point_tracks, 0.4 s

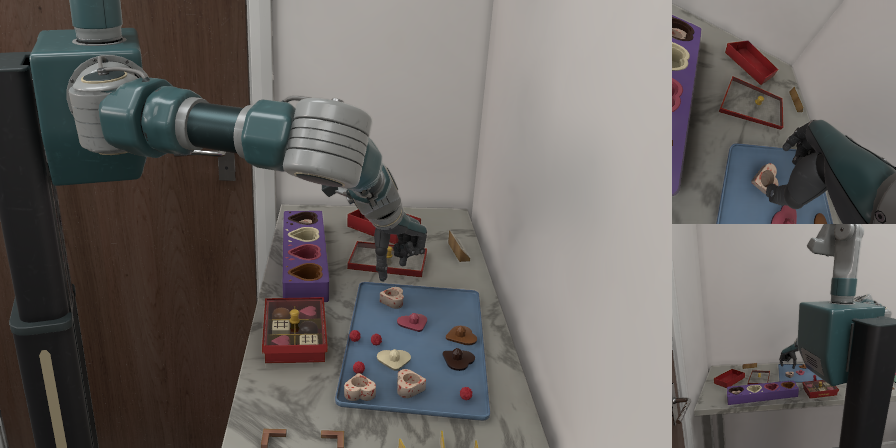R 109 80 1363, 0 91 41, 58 -33 74, 36, tips 15 12 124, 15 82 125, 6 43 74, -10 40 66, -21 39 59. Base. Camera 716, 1 -91 -42
0: (394.9, 207.0, 1.314)
1: (384.6, 271.1, 1.342)
2: (400.1, 260.0, 1.384)
3: (0.015, 0.012, 0.124)
4: (0.015, 0.082, 0.125)
5: (0.006, 0.043, 0.074)
6: (-0.010, 0.040, 0.066)
7: (-0.021, 0.039, 0.059)
base: (0.000, 0.000, 0.000)

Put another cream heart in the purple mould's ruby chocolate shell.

0: (397.8, 220.1, 1.316)
1: (387.6, 284.1, 1.343)
2: (403.3, 272.8, 1.385)
5: (0.006, 0.043, 0.073)
